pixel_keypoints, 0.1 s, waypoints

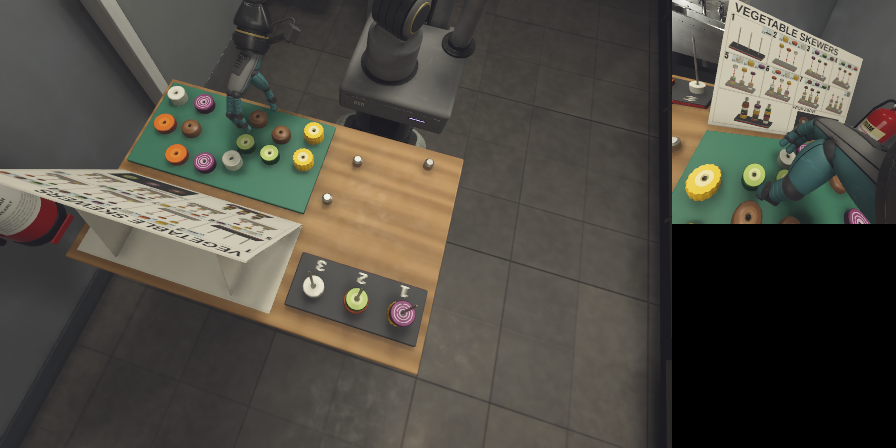R -152 -214 681, 25 59 77, -73 63 -24, 55, tips 13 5 105, 18 73 106, 3 73 106. Base. Camera 690, 1 -34 -94

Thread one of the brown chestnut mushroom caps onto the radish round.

R384236606426302591401329595t500500500i500499500m500500500 B500500500
